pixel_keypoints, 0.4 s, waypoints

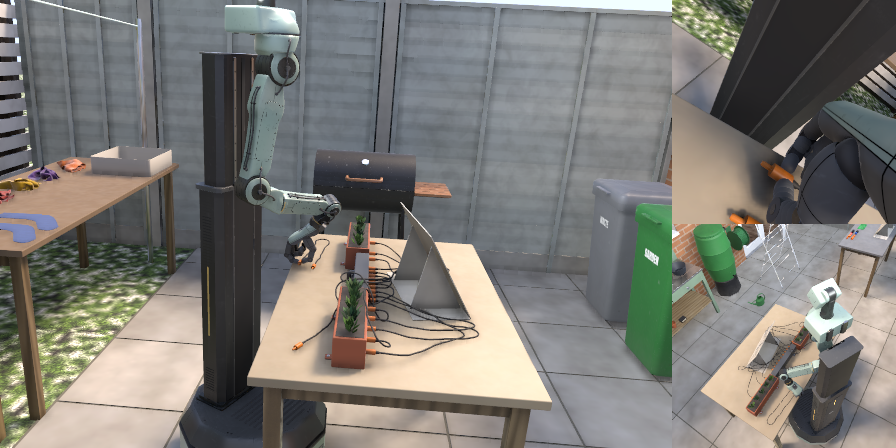R -138 155 2166, 4 96 28, -98 -2 18, 0, tips 22 41 128, 24 69 130, 8 52 82, -13 48 73. Base. Camera 803, 5 -95 -30

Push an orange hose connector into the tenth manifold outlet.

R462504496465548497462548496t501507497i502492497m500501495r500501496 B500500500
